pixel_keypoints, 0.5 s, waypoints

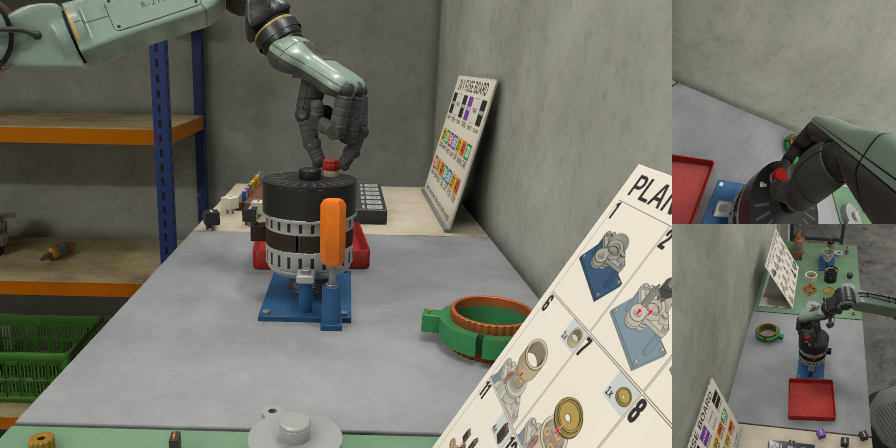R -7 -93 883, -2 97 24, 93 11 -36, 7, tips 21 37 148, 21 75 149, 8 53 79, -13 49 70. Base. Camera 323, 2 -97 -25

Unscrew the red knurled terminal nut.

R496267497483400491506400504t500498500i500501500m500500501r500499501 B500500500
